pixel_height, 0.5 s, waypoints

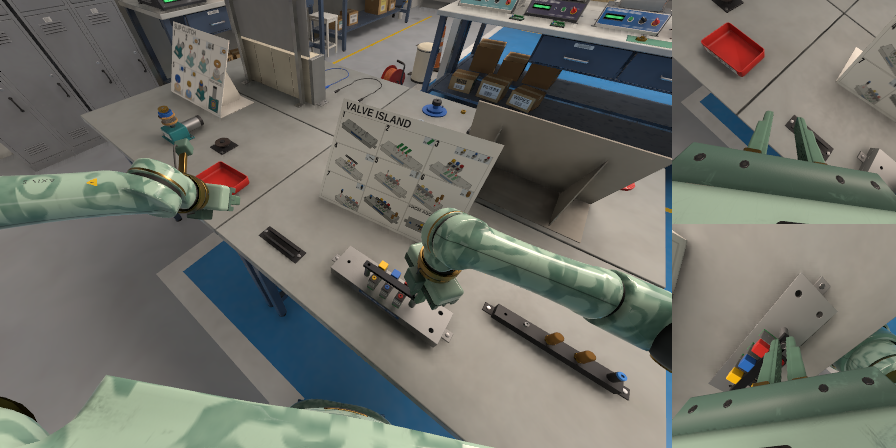R 173 511 214, 0 100 0, 28 0 -96, 9. L -252 424 407, 9 77 64, 99 1 -15, 30. Base. Camera 600, 0 78 62, 100 0 0

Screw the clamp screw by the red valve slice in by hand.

R417294089500630500491 L226199176500500500500 B500500500
